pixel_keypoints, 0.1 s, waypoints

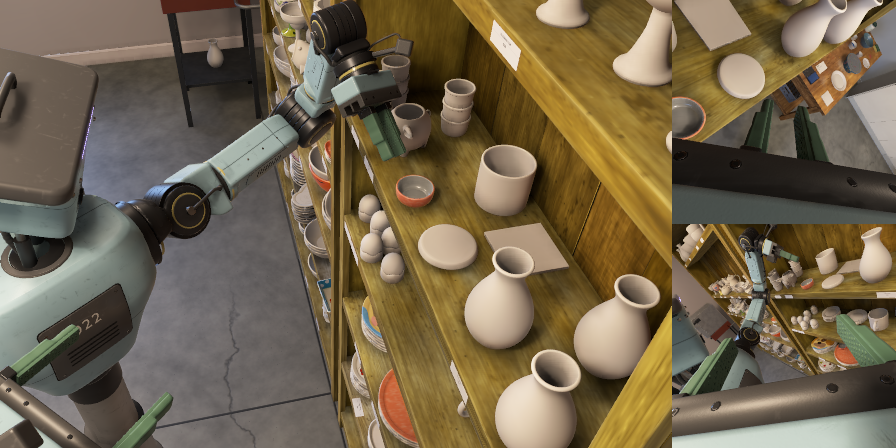R -222 148 631, 45 -48 75, 83 53 -16, 110. L 88 -116 993, 41 91 3, -58 28 -77, 24. Camera 2237, 0 -72 -69

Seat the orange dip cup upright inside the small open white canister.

L538293505564403527572390529
